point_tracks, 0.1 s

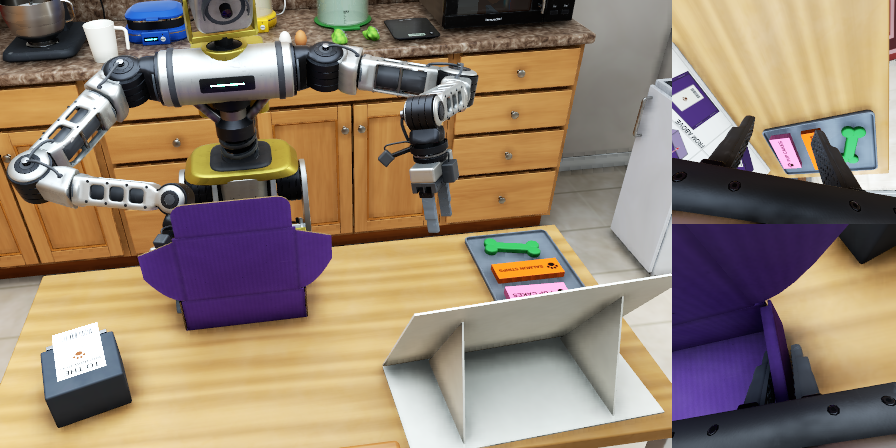R -288 159 1204, 10 99 6, -99 10 -10, 18. L 199 -12 1191, 20 91 37, 45 -42 79, 66. Base. Camera 840, -3 -82 -57
0: (179.7, 243.5, 1.197)
1: (196.4, 303.6, 1.206)
2: (176.8, 305.8, 1.202)
10: (429.8, 157.8, 1.147)
11: (445.6, 208.0, 1.225)
12: (431.4, 226.3, 1.157)
base: (0.000, 0.000, 0.000)

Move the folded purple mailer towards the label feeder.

0: (179.9, 242.6, 1.198)
1: (199.6, 302.4, 1.207)
2: (173.5, 305.3, 1.202)
10: (454.2, 166.3, 1.132)
11: (468.0, 214.4, 1.215)
12: (461.0, 235.6, 1.141)
